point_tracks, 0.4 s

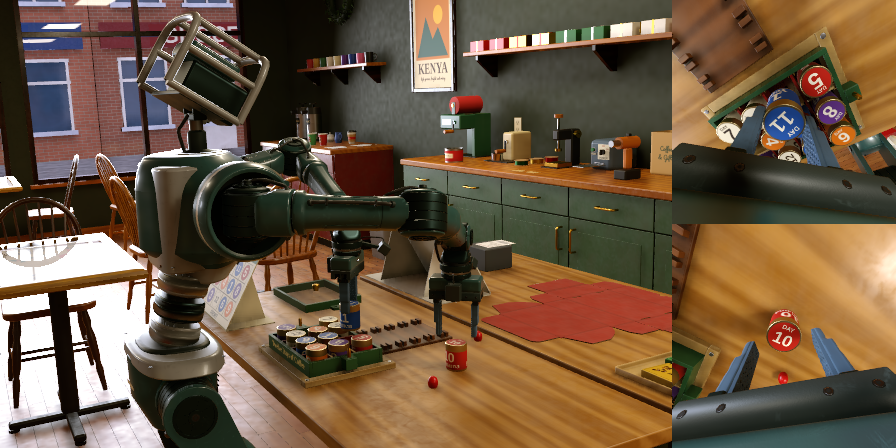R 263 232 1662, 4 98 19, 95 3 -32, 66. L 30 186 1744, 3 98 17, -31 17 -93, 45. Base. Camera 621, -4 -98 -18
0: (455.1, 275.7, 1.639)
1: (436.0, 327.4, 1.675)
2: (475.1, 330.2, 1.648)
10: (346.5, 252.9, 1.723)
11: (343.7, 307.9, 1.713)
12: (352.1, 300.1, 1.775)
base: (0.000, 0.000, 0.000)

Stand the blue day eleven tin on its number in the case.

0: (454.5, 289.1, 1.643)
1: (435.5, 340.4, 1.679)
2: (474.4, 343.5, 1.651)
10: (345.9, 273.0, 1.730)
11: (343.9, 327.7, 1.723)
12: (351.8, 319.3, 1.781)
